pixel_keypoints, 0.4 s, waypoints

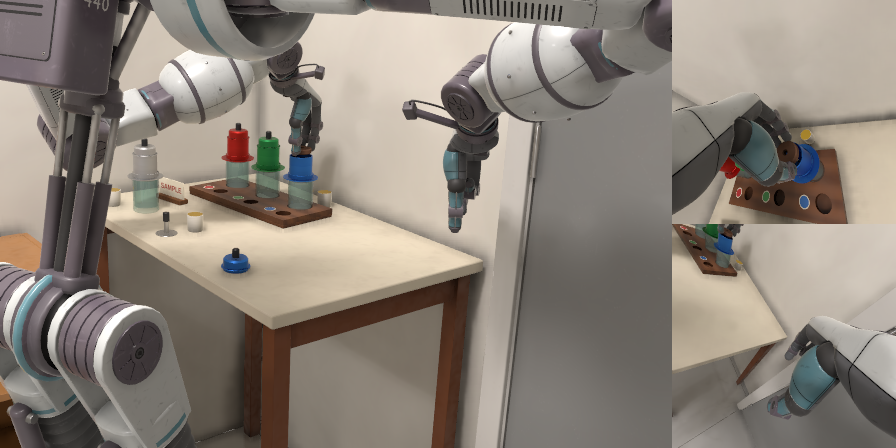R 206 -20 1441, -4 95 30, 25 -28 93, 50, tips 21 9 153, 21 106 155, 9 54 93. L -77 -181 1941, -7 94 32, -36 27 -89, 37, tips 21 -26 154, 34 -84 155, 10 -84 155. Base. Camera 581, 4 -95 -30

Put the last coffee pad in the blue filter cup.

R627377500618490498623472502t500500500i500499500m500500500 L469306501461387505469382498t500494499i500503499m500503499 B500500500
